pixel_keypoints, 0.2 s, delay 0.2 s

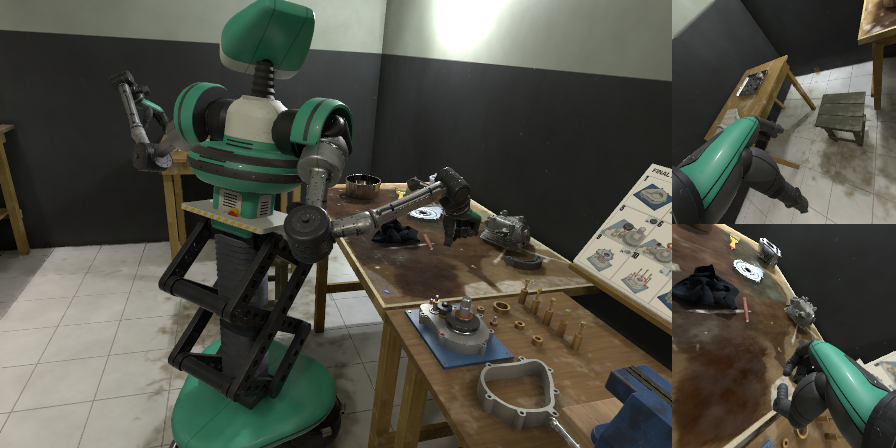R 300 53 1078, -2 91 42, 60 -33 73, 4, tips 17 33 106, 18 61 108, 7 44 74, -10 40 66, -21 39 60. L -706 -360 1639, -6 92 39, -50 32 -81, 96, tips 15 12 123, 21 -106 124, 4 -106 125, -13 -107 122, -28 -104 102. Base. Camera 581, 6 -92 -39

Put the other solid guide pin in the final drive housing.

R627477486617544485623539487t500497500i499502500m500500500r500500500l501500500 L317315500 B500500500
